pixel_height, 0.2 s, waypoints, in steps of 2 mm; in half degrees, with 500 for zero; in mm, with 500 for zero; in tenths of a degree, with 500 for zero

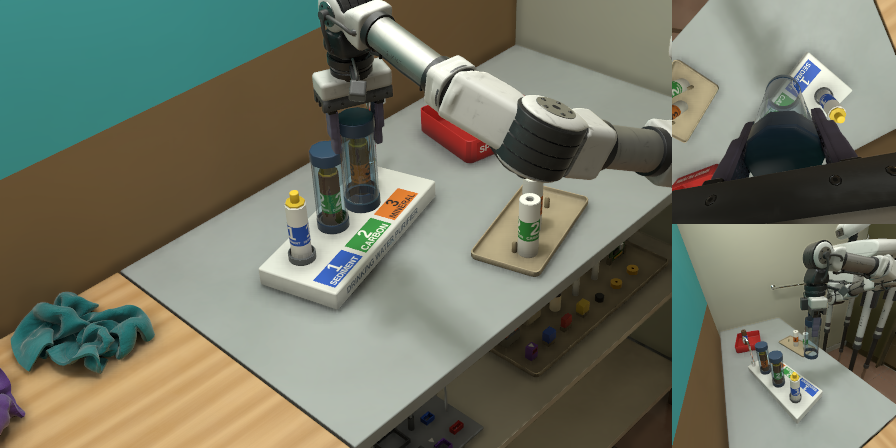R -33 799 1314, 0 100 1, -94 0 -33, 57. Base. Camera 1949, -5 59 81, 100 8 0

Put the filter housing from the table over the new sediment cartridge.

R322129580500486500490 B500500500
